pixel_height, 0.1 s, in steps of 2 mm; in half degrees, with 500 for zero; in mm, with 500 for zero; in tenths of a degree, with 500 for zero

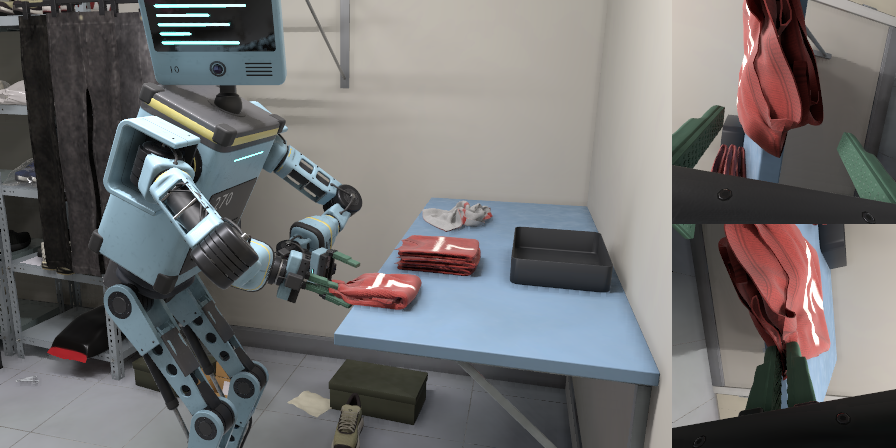R -10 516 1398, 94 34 3, 34 -94 2, 7. L 38 550 1525, 81 20 -55, -16 98 12, 108. Base. Camera 1361, 0 25 97, 100 0 0

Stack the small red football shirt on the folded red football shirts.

R331288423500500500501 L357285405500500500500
